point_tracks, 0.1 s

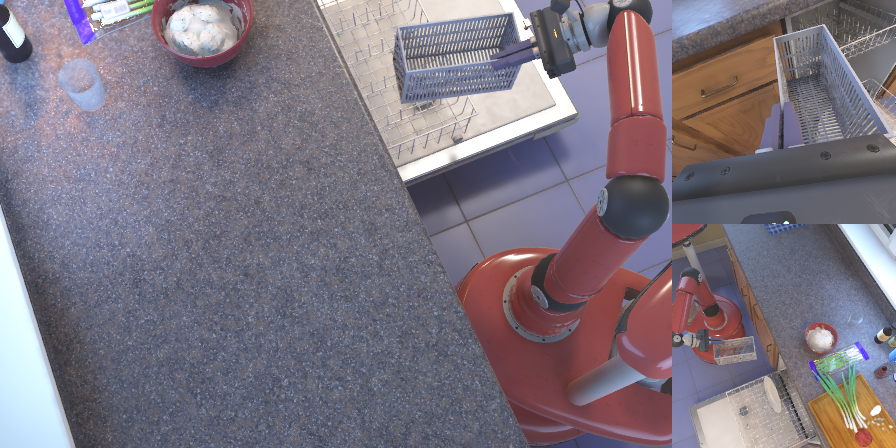R 286 -286 1505, -88 27 38, -15 -94 32, 3. Camera 2212, 0 -32 -95
0: (565.6, 35.7, 1.459)
1: (499.6, 65.8, 1.501)
2: (496.8, 54.5, 1.509)

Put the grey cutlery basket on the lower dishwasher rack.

0: (554.0, 35.1, 1.521)
1: (490.8, 63.3, 1.564)
2: (488.6, 53.7, 1.571)
